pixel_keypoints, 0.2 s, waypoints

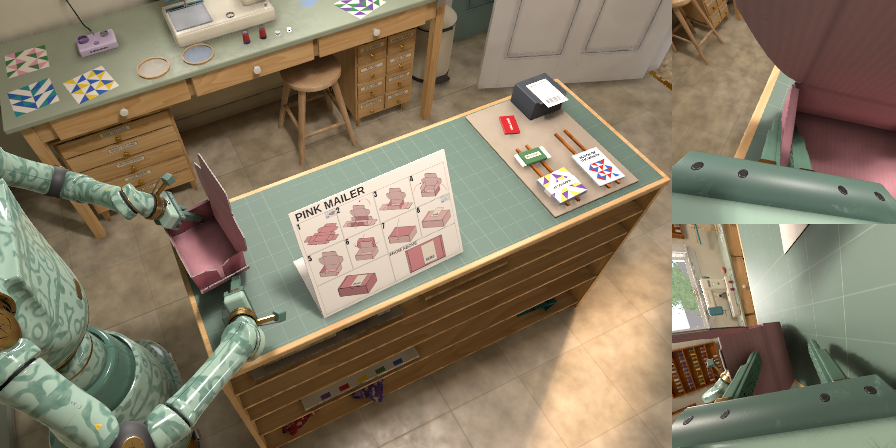R -233 169 1308, -17 -39 91, 30 85 42, 64. L -394 -23 1493, 61 16 78, 53 65 -54, 9. Base. Camera 1220, -4 -59 -81

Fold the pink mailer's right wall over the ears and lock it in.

R397622512390555504405602513 L324477499362490502360483498 B500500500
